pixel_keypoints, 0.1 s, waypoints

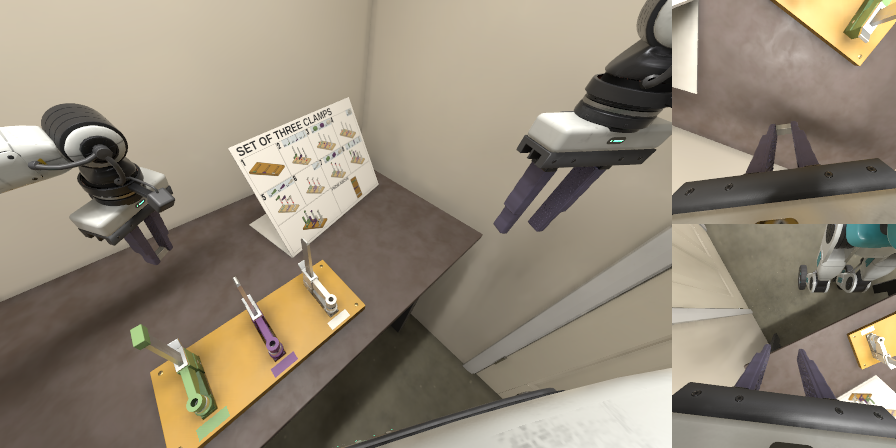R 301 -2 377, 0 69 72, -100 5 -5, 50. L -367 57 479, -22 64 74, -21 71 -68, 26. Base. Camera 1337, 0 -70 -72

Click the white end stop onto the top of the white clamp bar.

R739397499703495500662498500 L309474471327542491334531455 B500500500
